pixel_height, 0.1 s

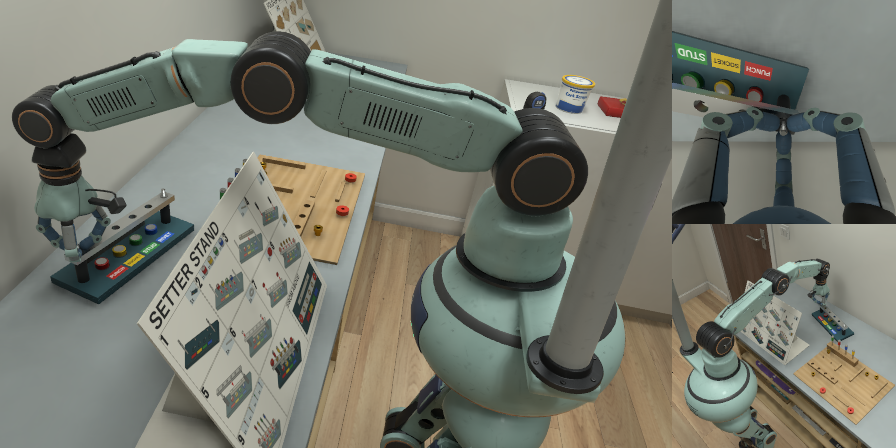R -388 608 754, 0 100 1, -65 0 -76, 10, tips 0 -14 133, 11 6 133, -11 6 133. Base. Camera 688, 6 56 83, 99 -10 0

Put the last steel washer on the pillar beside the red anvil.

R076251081500500500513t500493500i507504500m493504500 B500500500
